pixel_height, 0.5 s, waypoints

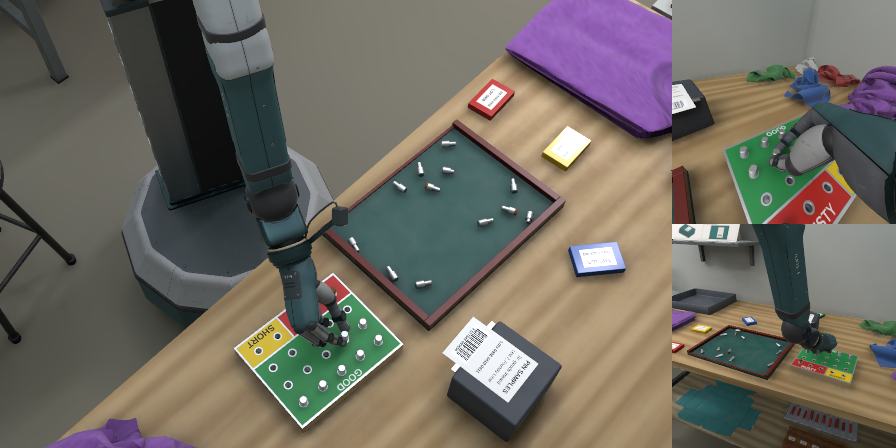R -7 1088 494, 56 81 -16, -26 -2 -97, 2, tips 14 34 125, 16 56 126, 7 45 67. Camera 1133, -1 84 54, 100 1 0

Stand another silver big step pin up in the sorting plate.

R340335037500500500498t501506498i501494499m500500500
